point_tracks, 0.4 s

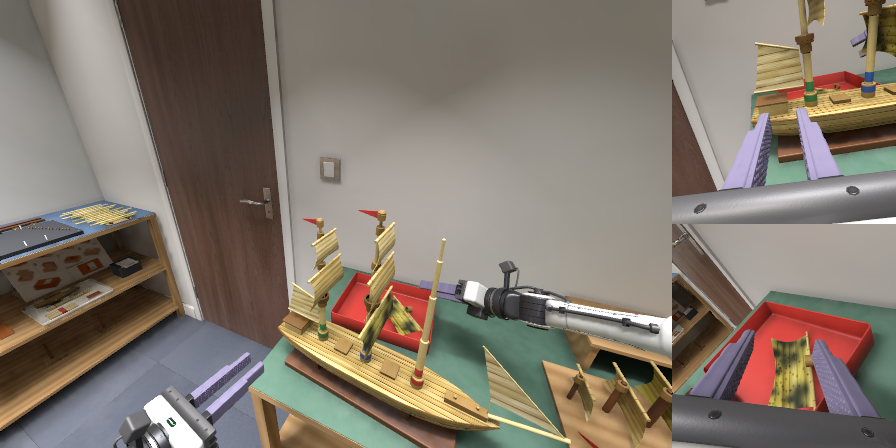R 282 190 739, -49 6 87, 79 45 42, 67. L -175 292 524, 54 -26 80, 84 22 -50, 30. Base. Camera 624, 0 -92 -40
0: (471.7, 296.3, 0.634)
1: (422.3, 283.3, 0.720)
2: (441.4, 293.5, 0.757)
10: (192.5, 414.6, 0.428)
11: (258.4, 370.6, 0.512)
12: (242.2, 358.7, 0.536)
base: (0.000, 0.000, 0.000)

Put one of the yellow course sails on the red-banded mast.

0: (472.3, 296.6, 0.634)
1: (422.8, 283.5, 0.719)
2: (441.8, 293.7, 0.756)
10: (193.1, 414.8, 0.428)
11: (258.9, 370.8, 0.512)
12: (242.7, 358.8, 0.536)
base: (-0.056, 0.005, -0.192)
